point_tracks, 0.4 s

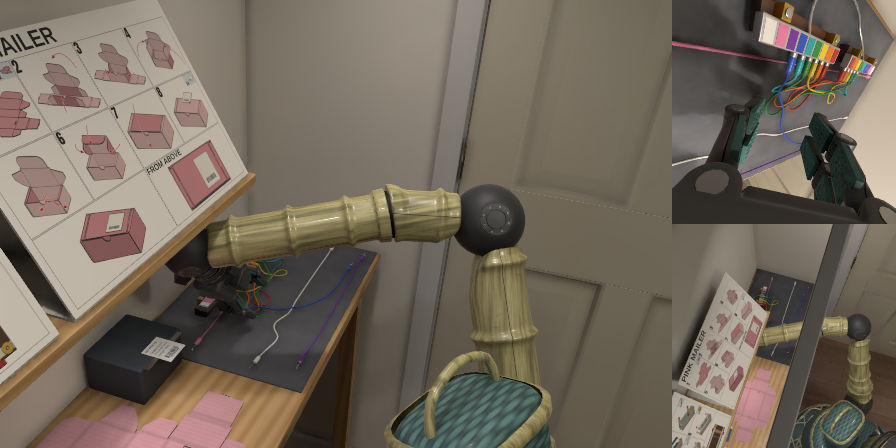R -171 137 1189, 28 42 86, 29 -90 34, 54. Base. Camera 763, 6 -87 -48
0: (218.5, 272.5, 1.085)
1: (239.5, 312.2, 1.176)
2: (252.6, 276.4, 1.201)
base: (0.000, 0.000, 0.000)

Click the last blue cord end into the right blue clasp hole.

0: (264.0, 255.6, 1.123)
1: (282.6, 304.4, 1.195)
2: (306.1, 275.0, 1.216)
